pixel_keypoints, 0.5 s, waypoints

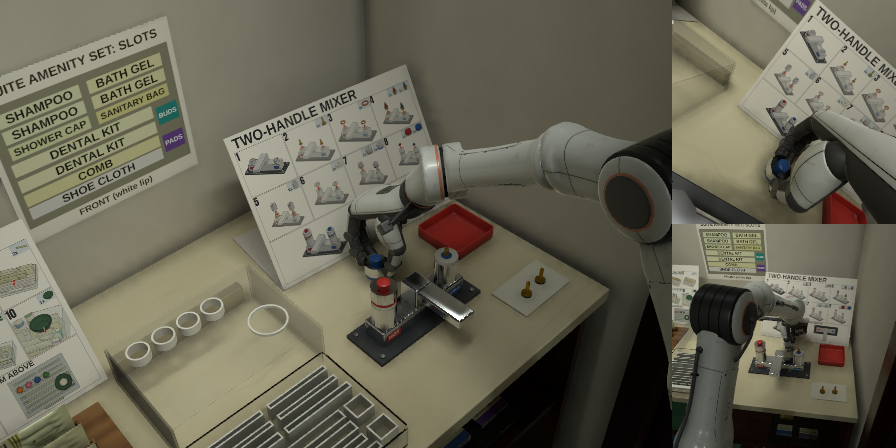R 78 70 1359, 6 78 63, -65 -45 61, 36, tips 22 38 176, 35 96 178, 9 94 177, -15 61 79, -31 60 72. Base. Camera 964, -6 -77 -64

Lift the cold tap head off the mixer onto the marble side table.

R539482502548565506533548499t503527492i497485496m499488496r500500500l501500500
